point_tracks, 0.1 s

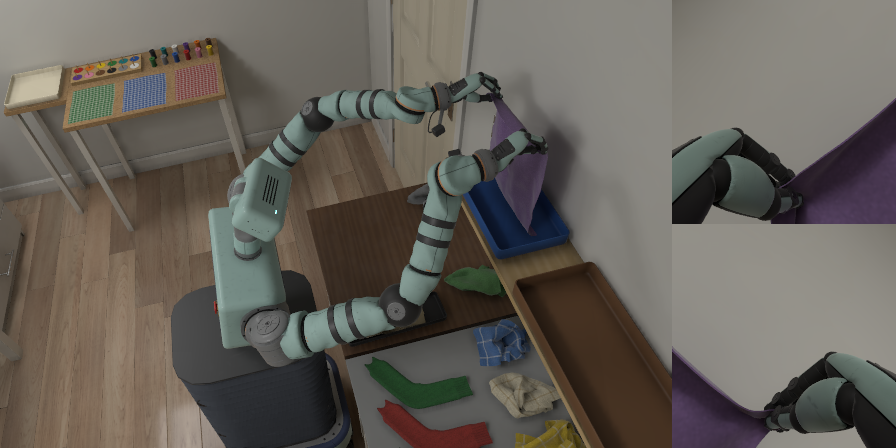R 414 -154 1131, 86 6 50, 41 -66 -62, 0, tips 13 37 105, 19 42 106, 3 40 106. L 371 -296 1271, 90 18 39, -41 67 62, 0, tips 12 -35 105, 18 -40 105, 3 -38 105. Base. Camera 2262, -9 -64 -76
0: (496.0, 139.3, 1.071)
1: (534.8, 151.0, 1.138)
2: (541.1, 143.7, 1.125)
3: (0.013, 0.037, 0.105)
4: (0.019, 0.042, 0.106)
5: (0.003, 0.040, 0.106)
10: (453.8, 79.1, 1.224)
11: (494.0, 97.6, 1.277)
12: (499.1, 90.5, 1.265)
13: (0.012, -0.035, 0.105)
14: (0.018, -0.040, 0.105)
15: (0.003, -0.038, 0.105)
base: (0.000, 0.000, 0.000)

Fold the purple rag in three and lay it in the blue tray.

0: (488.6, 142.6, 1.074)
1: (524.5, 157.5, 1.146)
2: (531.2, 150.4, 1.134)
3: (0.015, 0.061, 0.095)
4: (0.016, 0.026, 0.098)
5: (0.004, 0.031, 0.101)
10: (447.4, 82.3, 1.226)
11: (485.0, 103.8, 1.285)
12: (490.6, 97.0, 1.273)
13: (0.015, -0.055, 0.095)
14: (0.016, -0.027, 0.098)
15: (0.005, -0.031, 0.101)
